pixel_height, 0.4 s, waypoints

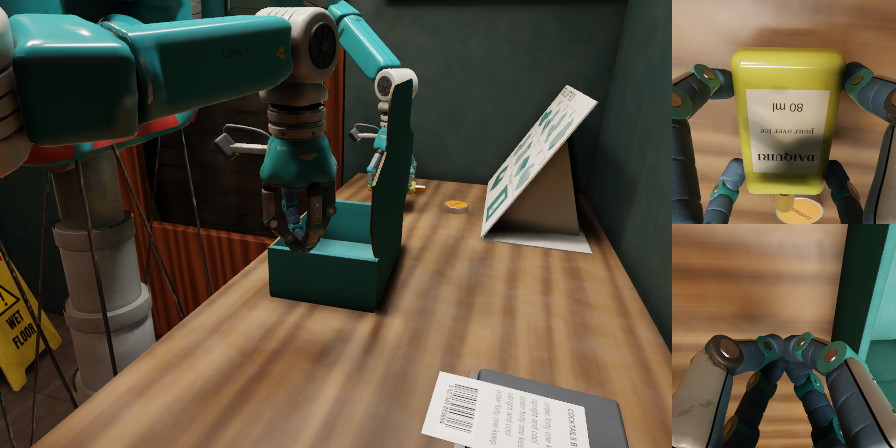R -36 210 501, 2 100 8, 87 -6 48, 3, tips 0 -8 123, 6 0 123, 0 8 124, -6 0 124. L 128 284 1010, 0 100 -1, -54 1 84, 82, tips 0 50 123, 44 0 123, 0 -45 123, -48 0 123. Base. Camera 340, 0 35 94, 100 -1 0

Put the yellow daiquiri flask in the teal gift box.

R302239130500500500497t500505498i494500497m500494496r507500497 L390181062499499500485t500489499i481500497m498521496r522500497 B500500500
